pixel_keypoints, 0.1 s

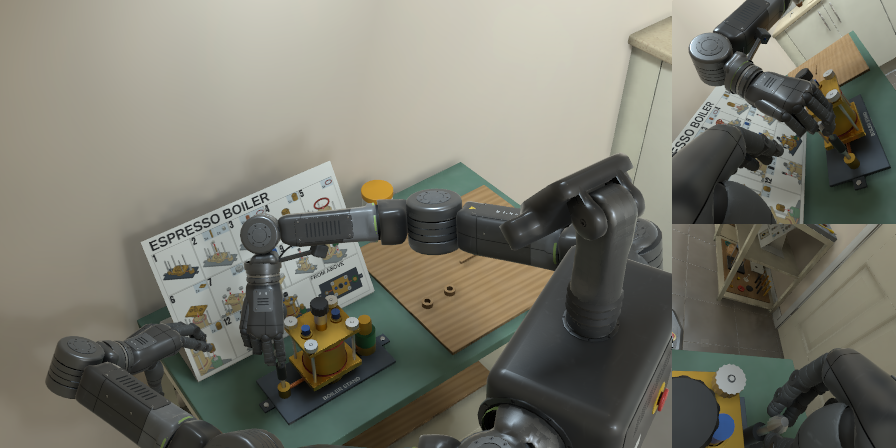R -106 231 1481, 6 75 66, -2 66 -75, 12, tips 15 34 125, 24 60 126, 6 60 125, -10 40 66, -22 39 60. L -258 247 1363, 24 56 79, -60 73 -34, 96, tips 15 12 123, 21 -106 124, 4 -106 125, -13 -107 122, -28 -104 102. Base. Camera 1281, -6 -75 -66

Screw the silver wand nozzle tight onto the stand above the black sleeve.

R434620501442681498441693504t500505500i500500500m500495500r500500500l500500500 L316670500 B500500500
